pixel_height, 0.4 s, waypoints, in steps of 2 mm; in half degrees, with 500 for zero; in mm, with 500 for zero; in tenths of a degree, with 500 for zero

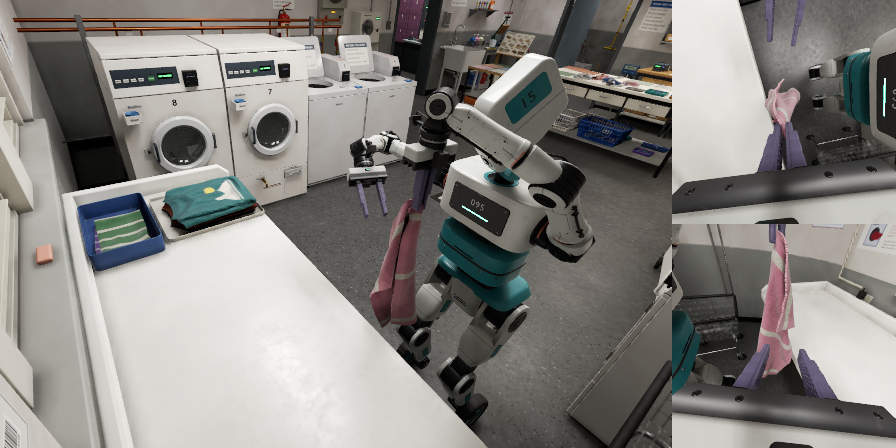R 165 615 964, 19 49 -85, -98 5 -19, 52. L 244 467 782, 0 100 0, 86 0 50, 7. Base. Camera 1731, 3 57 82, 100 -6 0

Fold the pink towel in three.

R384218560491509504500 L418203632500500500501 B500500500
